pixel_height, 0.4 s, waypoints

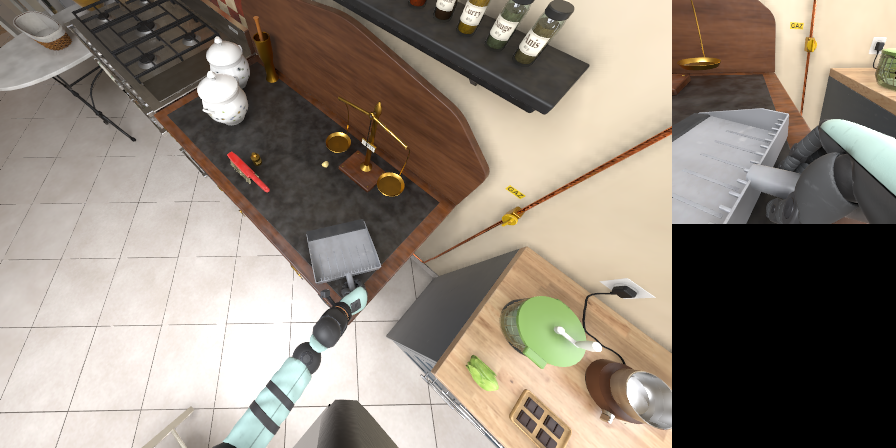R 53 838 93, -13 85 51, 97 0 26, 9, tips 15 34 125, 22 61 126, 5 55 126, -11 54 122, -30 58 110. Base. Camera 865, 0 93 36, 100 0 0

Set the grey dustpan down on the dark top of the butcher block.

R350282029500500500491t502521492i499487496m500495497r500497500l501494500
